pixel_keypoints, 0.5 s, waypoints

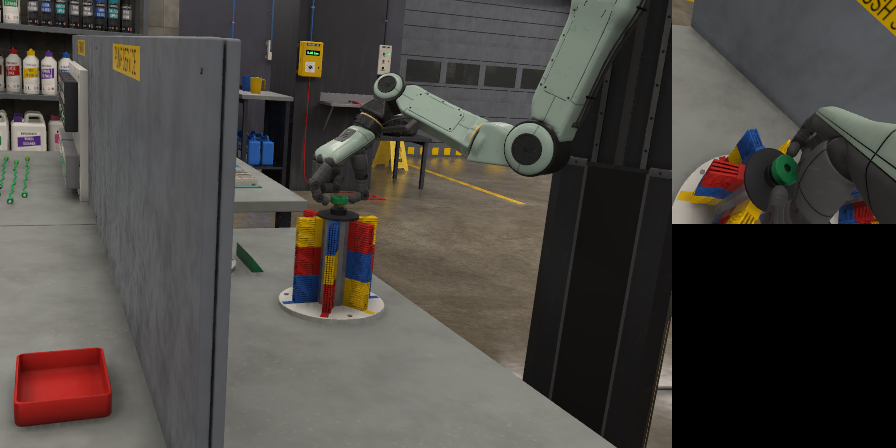R 4 -39 1460, -8 97 23, -85 5 -52, 28, tips 22 24 129, 22 89 131, 8 52 90, -13 48 80. Base. Camera 510, 7 -97 -23

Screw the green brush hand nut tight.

R505384499503469503498473495t501508500i501492500m500500500r500500499 B500500500
